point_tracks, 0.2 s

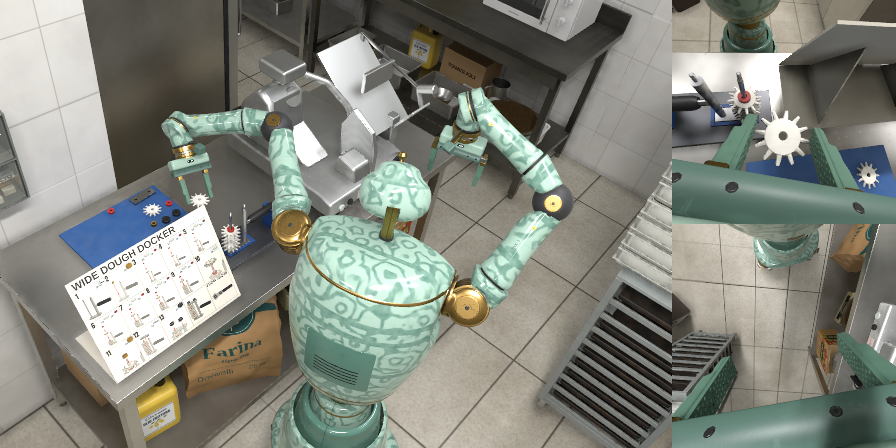R 304 -133 1650, -11 70 71, -91 -36 22, 110. L -398 -78 1845, 25 96 15, -85 29 -43, 57. Base. Camera 1498, 11 -70 -71
0: (463.6, 135.1, 1.565)
1: (475.8, 180.5, 1.636)
2: (428.4, 163.4, 1.664)
10: (186.3, 156.2, 1.828)
11: (185.5, 199.9, 1.829)
12: (210.6, 192.6, 1.862)
base: (0.000, 0.000, 0.000)

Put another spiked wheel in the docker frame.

0: (463.5, 135.2, 1.565)
1: (475.7, 180.6, 1.636)
2: (428.4, 163.4, 1.664)
10: (191.4, 158.6, 1.815)
11: (196.0, 202.2, 1.819)
12: (218.0, 193.0, 1.856)
